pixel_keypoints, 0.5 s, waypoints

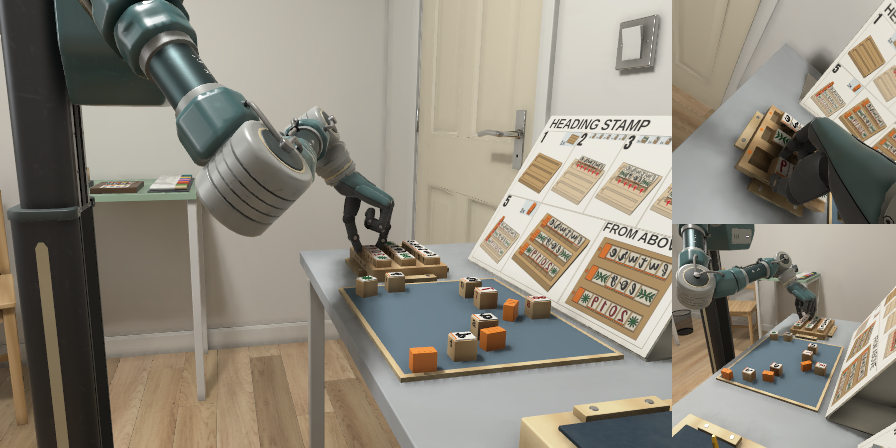R 58 37 943, -1 98 20, 98 -3 18, 11, tips 15 29 124, 16 65 126, 7 45 63, -10 43 56, -22 42 51. Base. Camera 263, 0 -98 -20

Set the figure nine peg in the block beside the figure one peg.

R533425498521525498541524499t500496500i500503500m500499500r500500500l501499500 B500500500
